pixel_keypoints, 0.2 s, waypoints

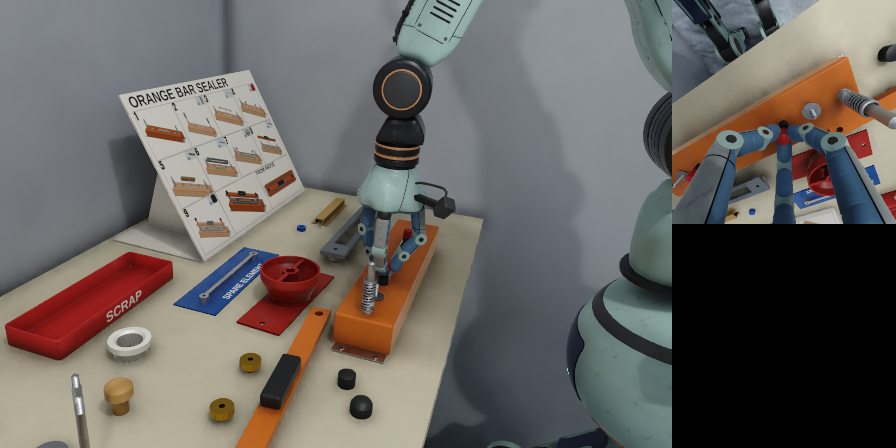R 71 56 797, -6 92 38, -98 2 -20, 8, tips 0 -13 146, 9 6 146, -10 6 145. Base. Camera 437, 7 -92 -38

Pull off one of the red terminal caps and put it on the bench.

R556434498559552498538553497t500519489i479484483m521486484 B500500500
